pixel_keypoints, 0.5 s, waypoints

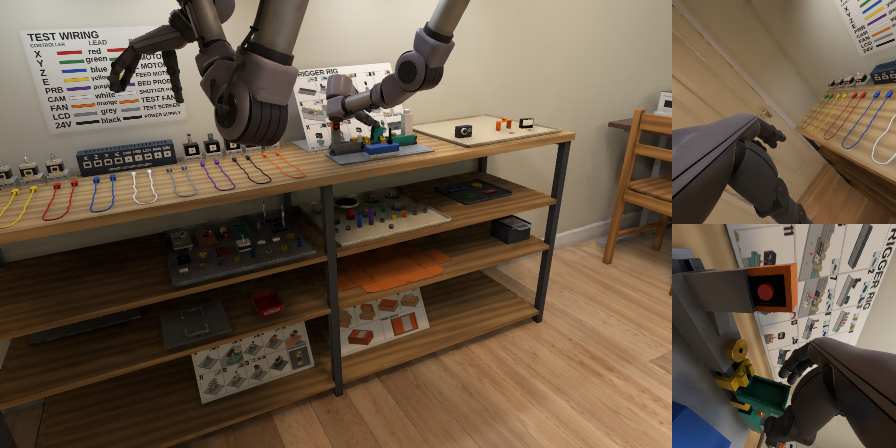R 124 -339 1504, 78 45 43, -28 -36 89, 53, tips 15 13 124, 24 80 125, 5 80 125, -11 40 66, -27 37 59. L -381 -271 916, -20 93 32, 98 16 14, 96, tips 15 12 123, 26 -105 124, 5 -106 125, -16 -106 122, -40 -102 103. Base. Camera 1236, -5 -92 -39

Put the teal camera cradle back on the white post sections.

R508326505541360502532353508t500501500i500500500m500500500r500500499l500500500 L318209500343310500285293500 B500501500
